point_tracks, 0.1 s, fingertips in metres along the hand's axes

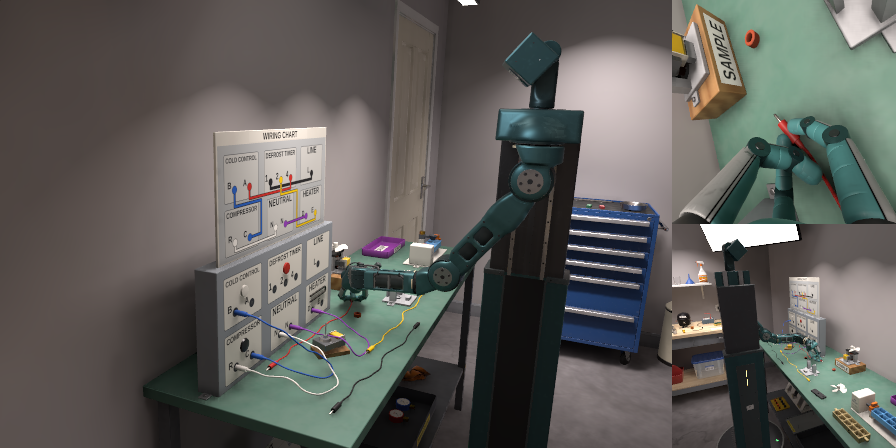R 53 249 1809, -8 61 79, 5 79 -61, 20, tips 0 29 107, 12 7 152, -9 5 149. Base. Camera 1504, 3 -98 -21
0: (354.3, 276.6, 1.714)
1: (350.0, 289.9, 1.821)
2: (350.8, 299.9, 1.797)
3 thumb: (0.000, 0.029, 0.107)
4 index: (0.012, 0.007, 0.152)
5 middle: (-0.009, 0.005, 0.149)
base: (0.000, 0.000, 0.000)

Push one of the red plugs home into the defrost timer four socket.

0: (354.4, 273.5, 1.712)
1: (350.3, 288.9, 1.814)
2: (350.8, 295.0, 1.799)
4 index: (-0.001, 0.001, 0.145)
5 middle: (0.002, 0.001, 0.142)
